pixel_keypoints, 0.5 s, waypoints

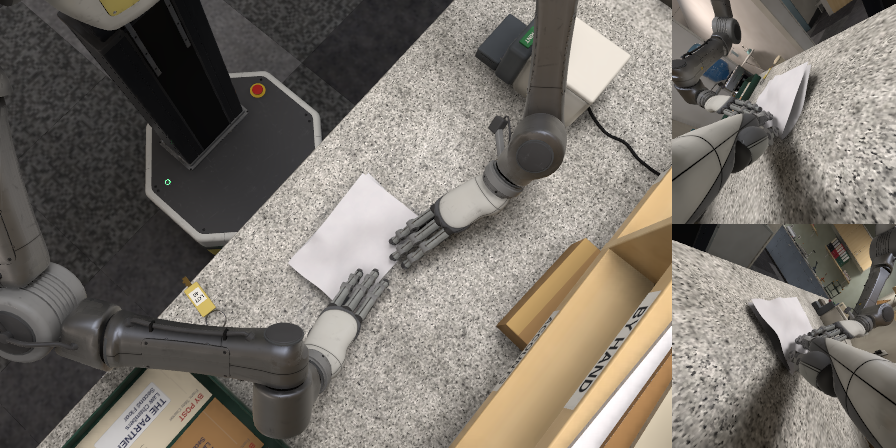R 13 189 936, 26 29 92, 41 -90 17, 40, tips 30 105 101, 29 155 104, 5 166 110, -19 156 105. L 202 11 974, 8 47 88, 92 -38 12, 40, tips 30 -105 101, 29 -155 105, 5 -166 110, -19 -156 105. Camera 953, -1 -23 -97

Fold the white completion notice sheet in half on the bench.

R487652492498691492515638493t500500501i500500500m500500500 L619451493629494494596515493t500500500i500500500m500501500r500500500
